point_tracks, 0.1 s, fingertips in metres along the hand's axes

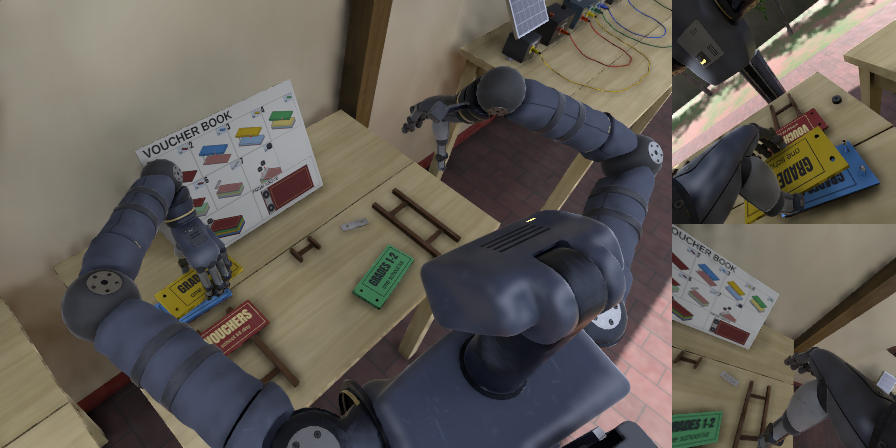R 175 -155 943, -10 62 77, -47 -71 52, 96, tips 15 -12 123, 21 106 124, 4 106 125, -13 107 122, -28 104 102. L -277 116 965, -14 68 72, -74 -55 39, 67, tips 15 -5 124, 21 -87 125, 4 -87 125, -13 -87 122, -27 -83 109. Base. Camera 928, 10 -63 -77
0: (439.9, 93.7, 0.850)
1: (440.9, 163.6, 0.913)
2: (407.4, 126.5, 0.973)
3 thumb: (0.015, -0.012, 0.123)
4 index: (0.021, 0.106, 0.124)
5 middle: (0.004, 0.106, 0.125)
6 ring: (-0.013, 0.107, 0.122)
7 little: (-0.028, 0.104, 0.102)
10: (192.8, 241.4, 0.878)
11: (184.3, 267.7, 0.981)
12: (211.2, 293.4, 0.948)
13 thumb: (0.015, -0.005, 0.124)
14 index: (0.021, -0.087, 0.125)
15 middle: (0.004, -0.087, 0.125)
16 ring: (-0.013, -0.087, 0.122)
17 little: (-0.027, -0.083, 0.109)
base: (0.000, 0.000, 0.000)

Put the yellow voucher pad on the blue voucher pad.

0: (439.9, 93.8, 0.850)
1: (440.9, 163.8, 0.913)
2: (407.4, 126.7, 0.973)
10: (188.1, 242.6, 0.878)
11: (182.9, 270.2, 0.980)
12: (202.3, 293.2, 0.949)
13 thumb: (0.016, -0.031, 0.121)
14 index: (0.021, -0.072, 0.124)
15 middle: (0.004, -0.080, 0.124)
16 ring: (-0.012, -0.084, 0.122)
